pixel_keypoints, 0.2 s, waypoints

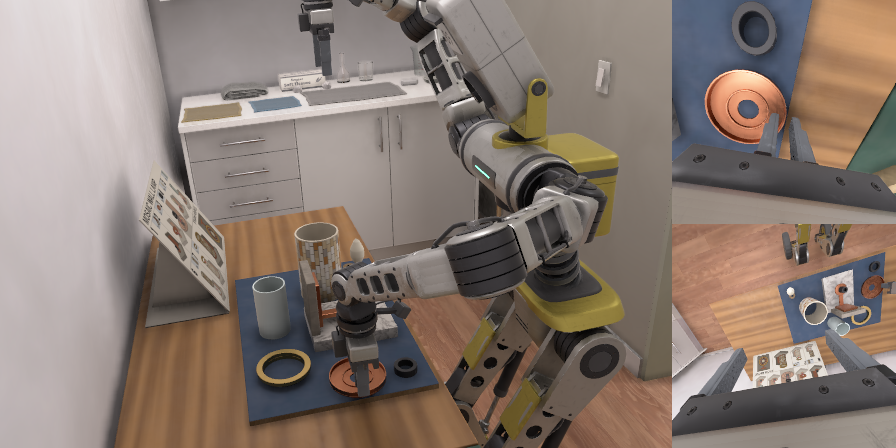R -29 -353 1339, 8 91 41, 15 40 -90, 110. L 47 288 1077, 8 91 41, 15 40 -90, 16. Base. Camera 1551, -8 -91 -42

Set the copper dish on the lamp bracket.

L522662505528754505524735504 B500500500
